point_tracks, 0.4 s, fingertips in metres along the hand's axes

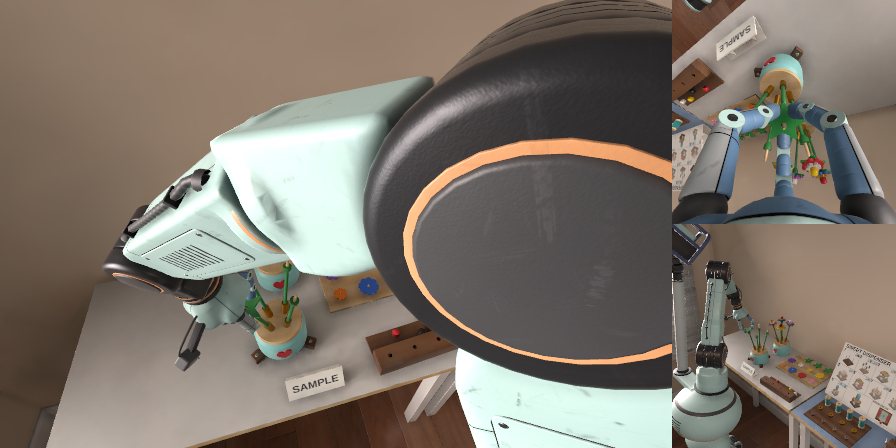R -161 157 549, 11 51 85, -75 -52 41, 22, tips 0 -13 146, 11 6 146, -28 15 146. Base. Head -16 46. Camera 1533, 0 -70 -72
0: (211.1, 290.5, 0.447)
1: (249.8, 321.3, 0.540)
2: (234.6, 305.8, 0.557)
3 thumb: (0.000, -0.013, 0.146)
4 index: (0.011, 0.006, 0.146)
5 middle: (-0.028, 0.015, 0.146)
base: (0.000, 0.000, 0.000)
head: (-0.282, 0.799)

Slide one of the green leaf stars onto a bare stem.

0: (215.1, 293.5, 0.457)
1: (249.6, 320.5, 0.554)
2: (239.8, 310.5, 0.565)
3 thumb: (0.000, -0.003, 0.141)
4 index: (-0.002, -0.001, 0.139)
5 middle: (-0.015, 0.009, 0.141)
head: (-0.282, 0.797)
